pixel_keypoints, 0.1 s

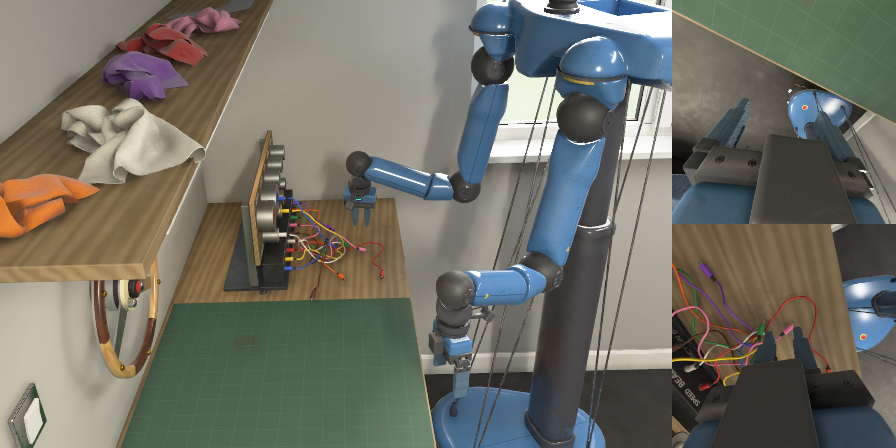R 81 -11 2098, 7 74 67, 98 7 -18, 27. L 244 325 1427, 3 88 48, -26 -46 85, 94. Base. Camera 1958, -3 -88 -48

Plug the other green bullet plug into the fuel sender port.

R520455502517497503530502498 L614657500 B500500500
